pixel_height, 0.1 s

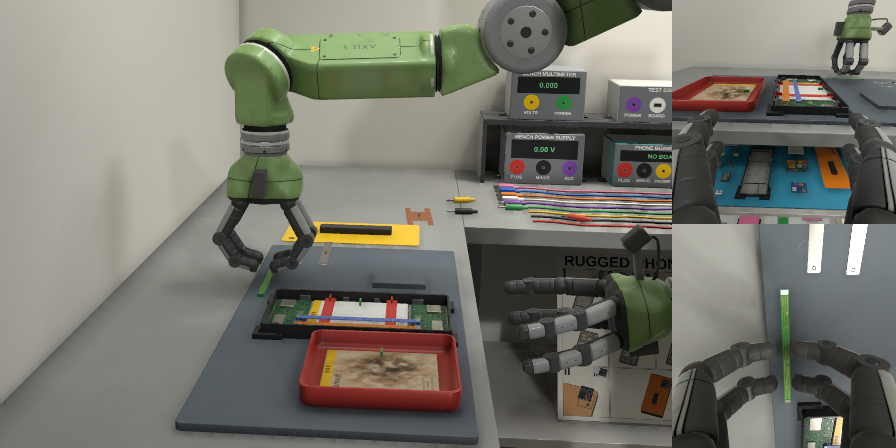R -83 356 1216, 1 100 -1, 100 -1 -8, 12, tips 18 -14 130, 18 14 131, -18 15 131, -18 -14 130. L 206 352 1009, -98 17 7, 7 0 100, 126, tips 18 74 147, 18 -74 147, -18 -74 146, -18 74 147. Base. Camera 379, 0 24 97, 100 -1 0

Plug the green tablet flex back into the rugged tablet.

R264270020500499500501t500500500i500500500m500500500r500500500 L524323027500500500500t500500500i500501500m500500500r500500501 B500500500
